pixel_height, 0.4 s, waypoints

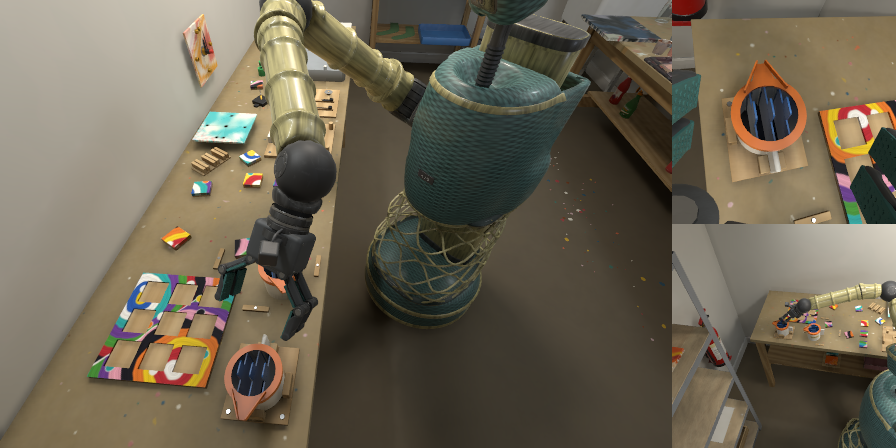R -118 471 217, -33 75 -58, -87 -1 49, 112. Base. Camera 682, 0 76 65, 100 -1 0

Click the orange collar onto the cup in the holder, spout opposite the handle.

done
